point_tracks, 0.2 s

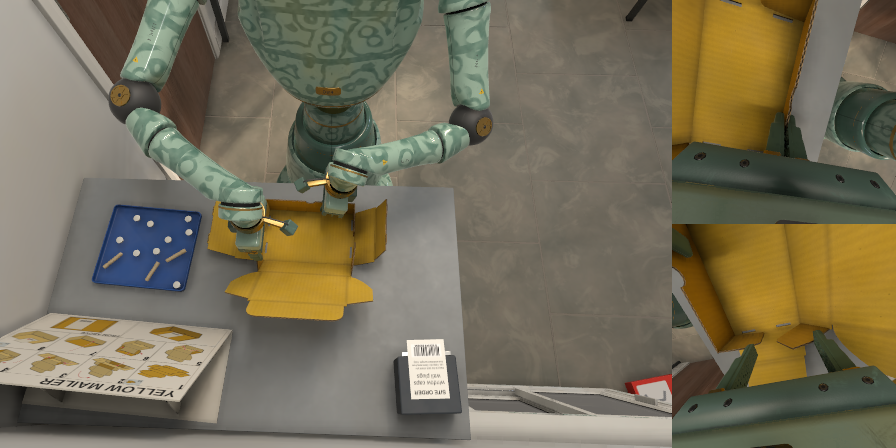R -171 31 1010, 0 34 94, -4 94 -33, 79. L -25 -43 1082, -26 33 91, 5 -93 35, 3. Base. Camera 1029, -1 -37 -93
0: (248.7, 218.3, 0.897)
1: (260.6, 216.1, 1.026)
2: (256.3, 258.1, 0.993)
10: (337.5, 184.6, 0.973)
11: (324.7, 200.7, 1.086)
12: (324.1, 209.3, 1.078)
base: (0.000, 0.000, 0.000)

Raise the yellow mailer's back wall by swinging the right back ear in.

0: (249.7, 210.6, 0.908)
1: (261.5, 208.0, 1.037)
2: (257.5, 249.3, 1.007)
10: (337.4, 187.5, 0.981)
11: (324.9, 204.0, 1.094)
12: (324.5, 211.6, 1.086)
